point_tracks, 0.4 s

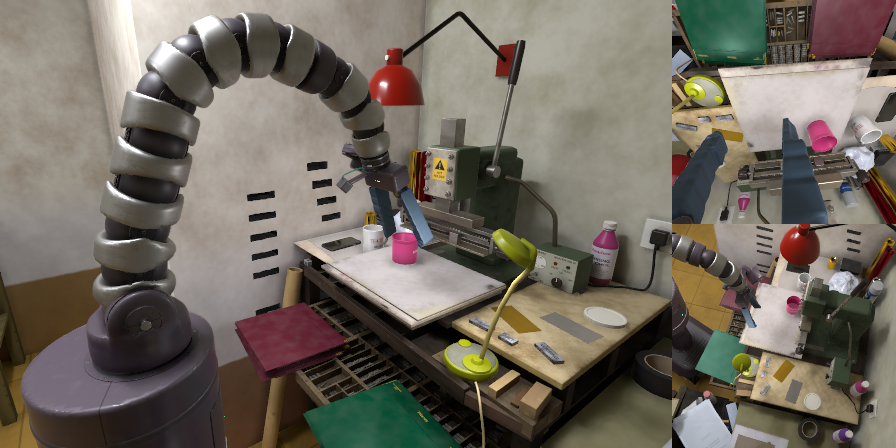R 138 17 955, 26 82 51, -63 -26 73, 96. Camera 594, -1 -95 -30
0: (381.2, 188.1, 0.894)
1: (408.7, 236.6, 0.913)
2: (374.1, 223.8, 0.998)

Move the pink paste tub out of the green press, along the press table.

0: (371.9, 193.6, 0.985)
1: (402.2, 229.6, 1.029)
2: (366.1, 221.7, 1.098)
